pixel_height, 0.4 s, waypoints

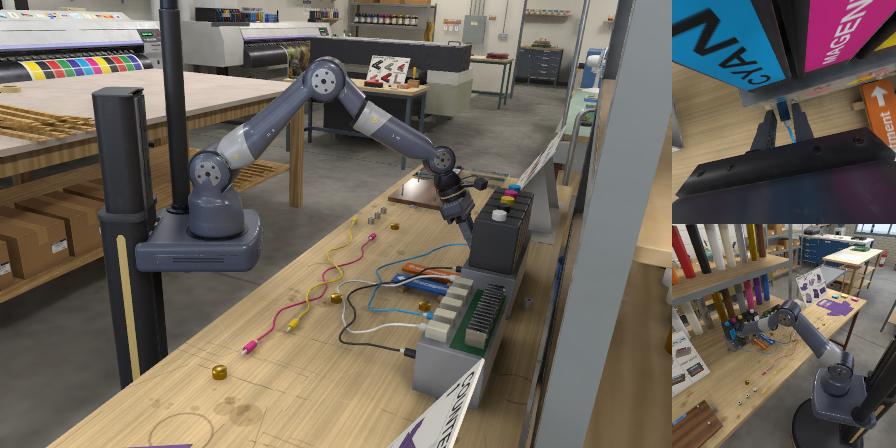R 368 524 1250, 45 87 -20, -42 1 -91, 24. Base. Camera 585, 1 37 93, 100 -4 0

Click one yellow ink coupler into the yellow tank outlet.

R450220100500464500500 B500500500
